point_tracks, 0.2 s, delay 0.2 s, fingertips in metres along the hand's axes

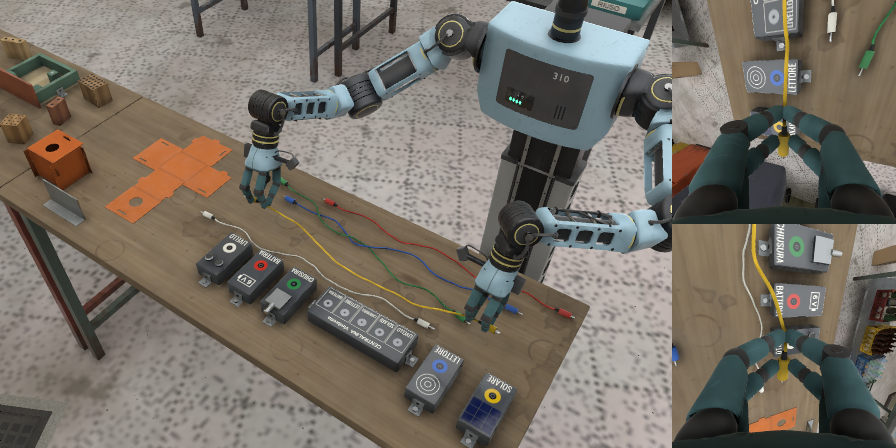R -177 -58 1477, -13 89 43, -50 31 -81, 0, tips 19 -5 131, 19 8 132, -19 11 130, -19 -12 130. L 285 186 1245, -22 84 50, 57 -30 76, 0, tips 19 5 131, 19 -6 132, -19 -12 131, -19 12 131. Base. Camera 1194, 0 -70 -72
0: (263.6, 149.7, 1.426)
1: (261.9, 196.9, 1.485)
2: (256.8, 199.2, 1.469)
3 thumb: (0.019, -0.005, 0.131)
4 index: (0.019, 0.008, 0.132)
5 middle: (-0.019, 0.011, 0.130)
6 ring: (-0.019, -0.012, 0.130)
10: (500.2, 268.5, 1.185)
11: (481.1, 315.3, 1.252)
12: (477.1, 319.5, 1.237)
13 thumb: (0.019, 0.005, 0.131)
14 index: (0.019, -0.006, 0.132)
15 middle: (-0.019, -0.012, 0.131)
16 ring: (-0.019, 0.012, 0.131)
base: (0.000, 0.000, 0.000)

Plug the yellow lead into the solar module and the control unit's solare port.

0: (284.4, 163.5, 1.363)
1: (298.0, 215.3, 1.400)
2: (295.3, 217.7, 1.381)
3 thumb: (0.018, 0.012, 0.122)
4 index: (0.019, -0.018, 0.117)
5 middle: (-0.019, -0.010, 0.120)
6 ring: (-0.019, 0.008, 0.120)
10: (500.4, 268.6, 1.185)
11: (481.3, 315.3, 1.252)
12: (477.3, 319.6, 1.237)
13 thumb: (0.019, -0.011, 0.123)
14 index: (0.019, 0.020, 0.117)
15 middle: (-0.019, 0.011, 0.119)
16 ring: (-0.019, -0.012, 0.119)
